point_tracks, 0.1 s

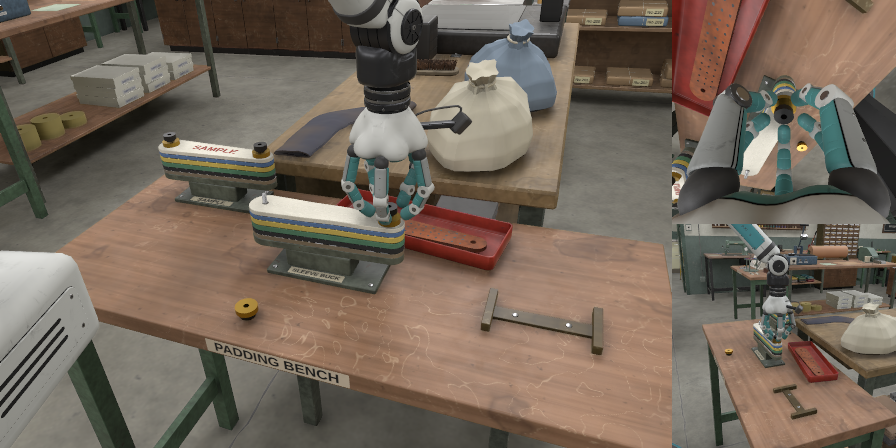R 76 -27 787, 6 85 53, -77 38 -51, 38, tips 0 -27 147, 26 -8 147, 16 22 146, -16 22 146, -25 -8 147. Base. Camera 1333, -6 -85 -53
0: (386.6, 126.1, 0.724)
1: (402.0, 197.5, 0.802)
2: (373.0, 211.9, 0.773)
3: (0.000, -0.027, 0.147)
4: (0.026, -0.008, 0.147)
5: (0.016, 0.022, 0.146)
6: (-0.016, 0.022, 0.146)
7: (-0.025, -0.008, 0.147)
base: (0.000, 0.000, 0.000)

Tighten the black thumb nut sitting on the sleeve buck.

0: (386.6, 126.1, 0.724)
1: (398.4, 199.4, 0.798)
2: (376.9, 209.9, 0.777)
3: (0.000, -0.017, 0.147)
4: (0.017, -0.005, 0.147)
5: (0.011, 0.015, 0.146)
6: (-0.011, 0.015, 0.146)
7: (-0.016, -0.005, 0.147)
